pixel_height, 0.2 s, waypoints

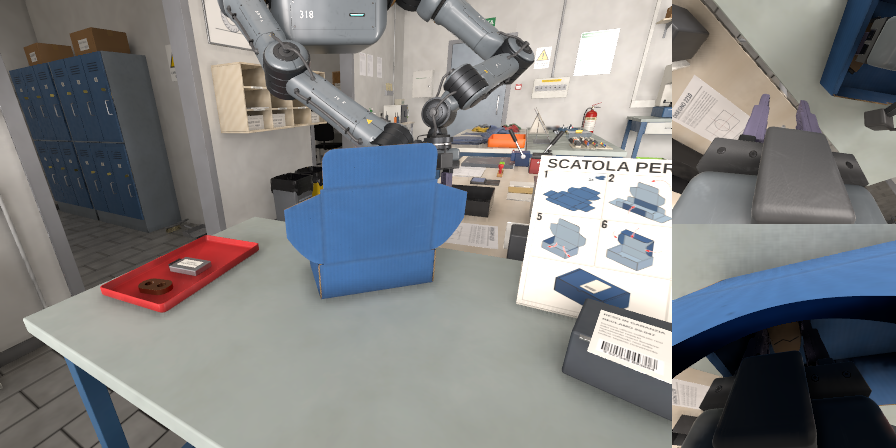R 133 359 685, 0 100 0, -98 0 -21, 47. L 253 235 808, 1 100 -9, -98 -1 -20, 40. Base. Camera 377, -1 35 94, 100 4 0

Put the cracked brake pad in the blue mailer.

R397262018500500500515 L435196142500500500500 B500500500
